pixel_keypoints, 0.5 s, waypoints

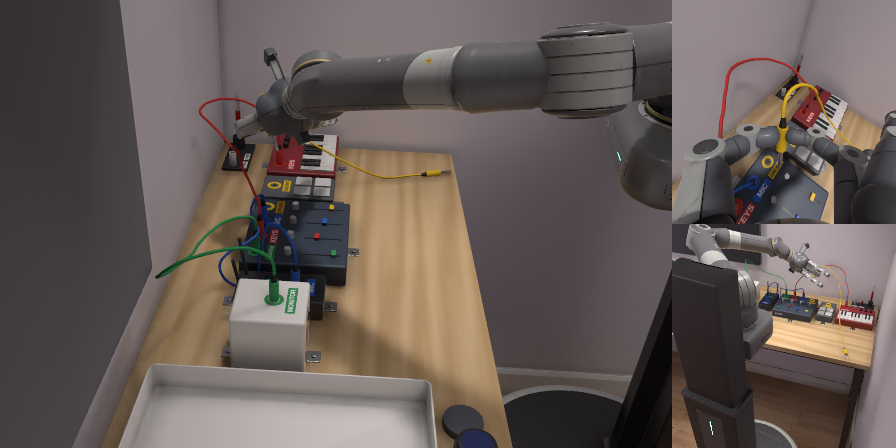R -125 -187 1312, -37 7 93, 86 -34 37, 5, tips 0 -17 156, 30 126 156, 0 11 159, -30 120 161. Base. Camera 1564, 4 -84 -54

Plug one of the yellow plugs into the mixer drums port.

R446399544418409538427405537t500520487i500500500m500468476r500500500 B500500500
